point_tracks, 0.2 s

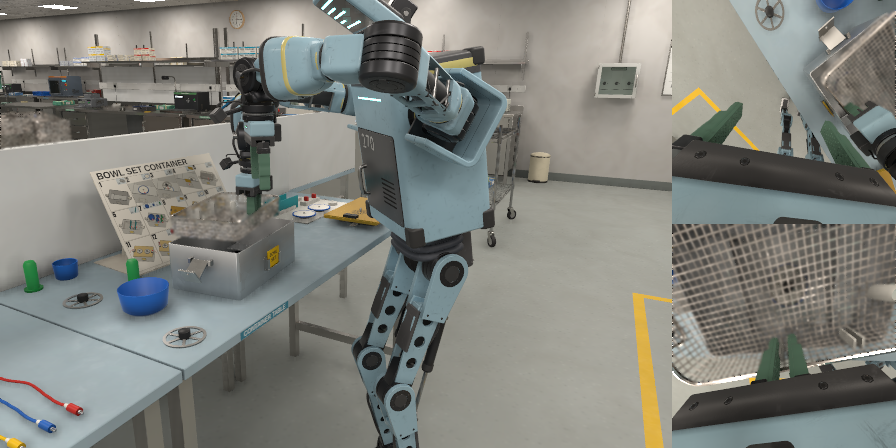R -207 -13 1263, -3 96 29, 24 -27 93, 12. L -160 -97 1054, 0 96 28, -29 -27 92, 110. Base. Camera 510, 1 -96 -28
0: (252.4, 171.1, 1.228)
1: (250.8, 219.6, 1.248)
2: (255.8, 216.2, 1.278)
10: (257.2, 119.3, 1.020)
11: (255.1, 171.6, 1.114)
12: (264.2, 183.2, 0.994)
base: (0.000, 0.000, 0.000)

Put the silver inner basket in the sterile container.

0: (255.4, 172.6, 1.225)
1: (253.8, 220.3, 1.251)
2: (257.6, 218.3, 1.269)
10: (257.4, 119.2, 1.020)
11: (255.3, 171.5, 1.113)
12: (264.4, 183.2, 0.994)
